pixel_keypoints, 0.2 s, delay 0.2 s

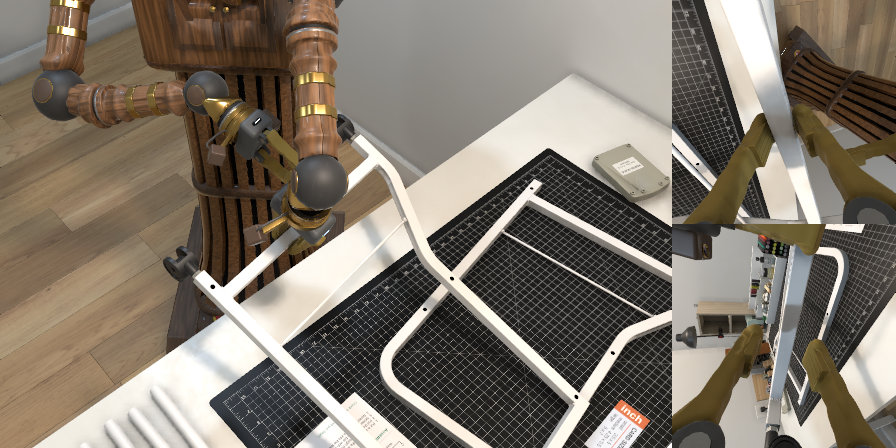R -56 -74 1216, 74 66 -9, -22 37 90, 41. L -72 20 1166, -24 36 90, -72 -69 8, 18. Camera 1878, 1 -65 -76

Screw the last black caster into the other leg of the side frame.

R408373495465436497455462494 L469473500448510499457524500
